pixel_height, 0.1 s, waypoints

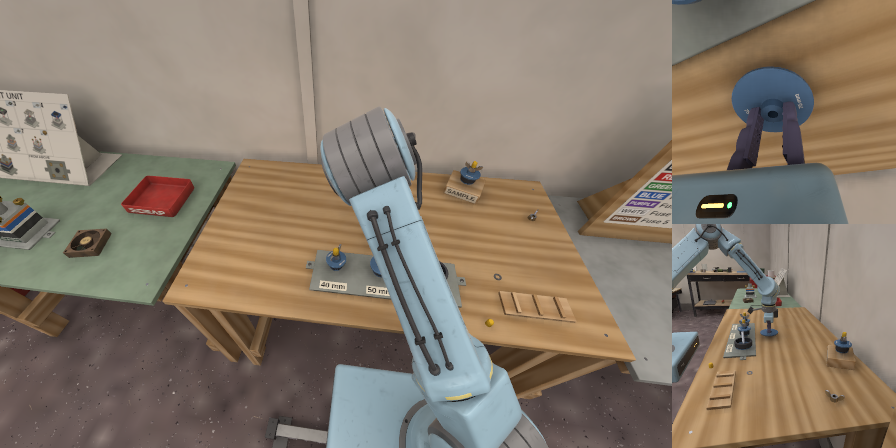R 126 615 512, -1 100 0, -97 -1 24, 23. Base. Camera 653, 0 76 66, 100 0 0

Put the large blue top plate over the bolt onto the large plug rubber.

R411232102501500500477 B500500500
